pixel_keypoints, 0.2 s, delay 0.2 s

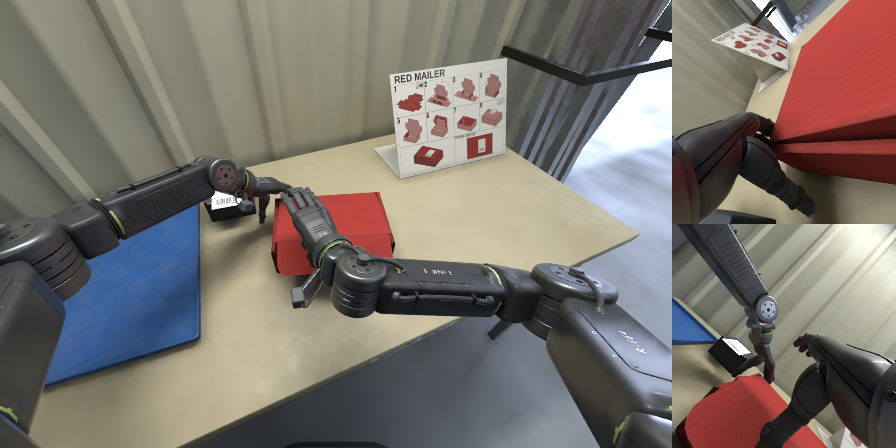R -72 12 537, -31 10 94, -37 -93 -3, 81, tips 13 -31 89, 18 110 90, 4 111 91, -11 111 88, -25 104 72. L -151 -38 720, 7 63 77, -71 57 -41, 81, tips 13 11 103, 17 -90 104, 3 -90 105, -11 -90 103, -23 -87 86. Base. Head 0 47. Camera 1335, 0 -68 -73

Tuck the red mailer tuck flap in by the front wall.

R480546526472574527454503513t500500500m500499500l499501498 L429424501i500500500m500500500l500499499 B500500500 E499500
